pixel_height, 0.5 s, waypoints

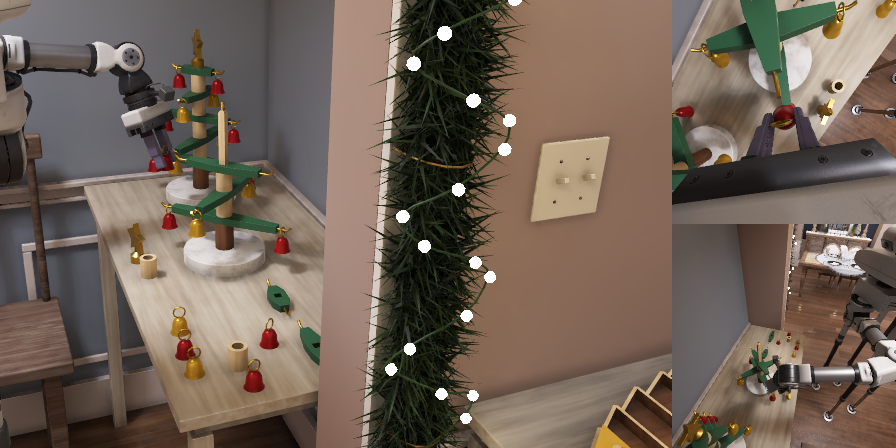R -340 595 1623, 36 92 -14, -36 0 -93, 28. Base. Camera 800, 2 41 91, 100 -4 0

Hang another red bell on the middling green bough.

R174166195500500500472 B500500500
